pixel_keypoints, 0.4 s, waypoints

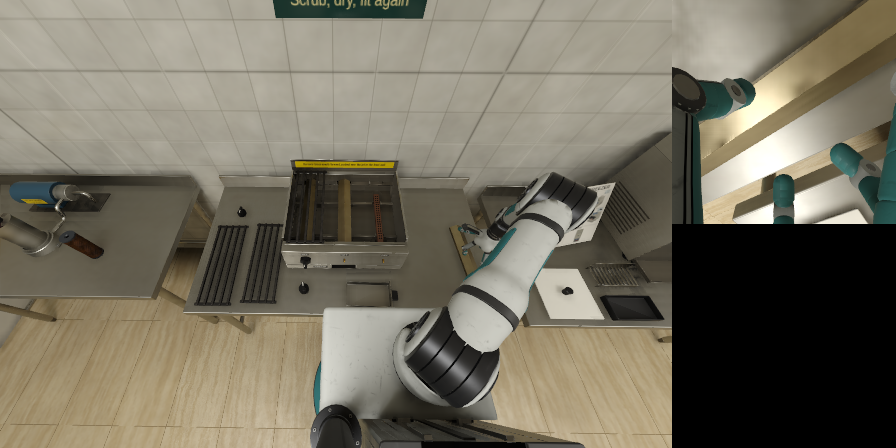R 594 120 1072, 0 54 84, 100 -5 3, 75, tips 0 -45 146, 111 -36 131, 27 37 147, -27 37 147, -113 -36 129. Base. Camera 1044, 0 -54 -84

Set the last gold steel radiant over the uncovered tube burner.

R644531550622551546641549546t500500501i503499498m499499500r500500500l500500500 B500500500
